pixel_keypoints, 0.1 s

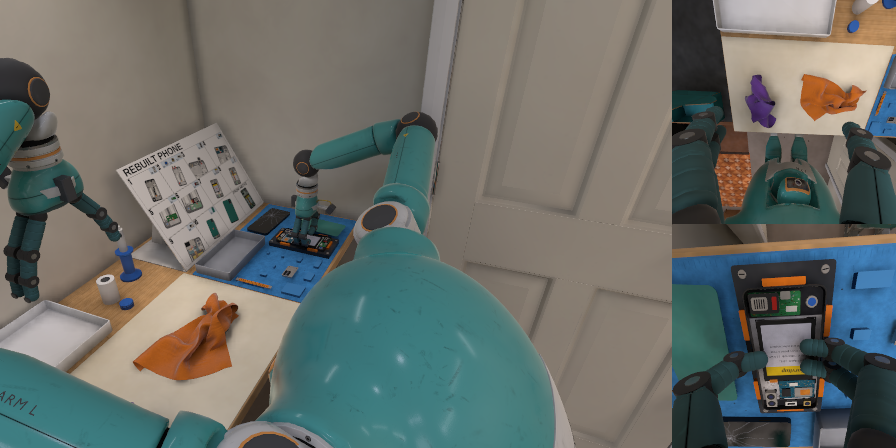R -82 44 1202, -2 86 51, -34 47 -81, 31, tips 0 -25 129, 12 23 130, -12 24 130. L -378 49 597, -2 86 51, 34 -47 81, 126, tips 0 75 145, 12 -74 147, -12 -74 147. Base. Camera 664, 2 -86 -50

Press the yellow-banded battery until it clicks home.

R471463498475510505467528491t500490502i500512503m500511502 L210435502277511501190594502 B500500500
